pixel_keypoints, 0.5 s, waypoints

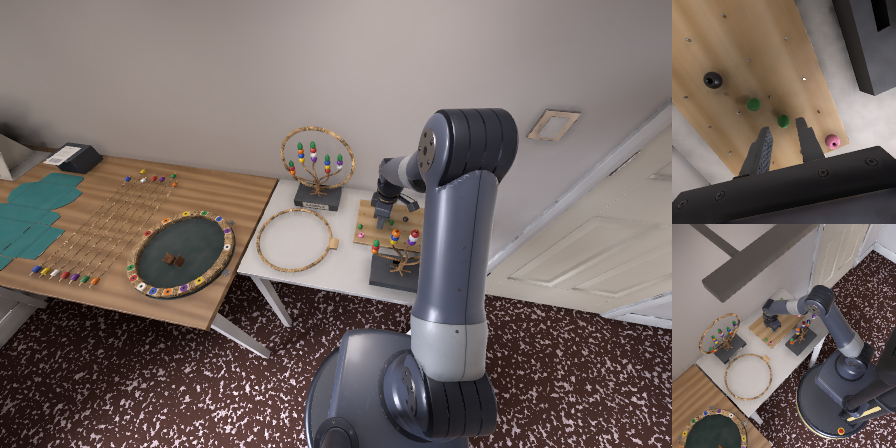R 157 -10 827, 0 60 80, -36 75 -56, 32. Base. Camera 714, 0 -59 -81

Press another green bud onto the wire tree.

R548468529 B500500500
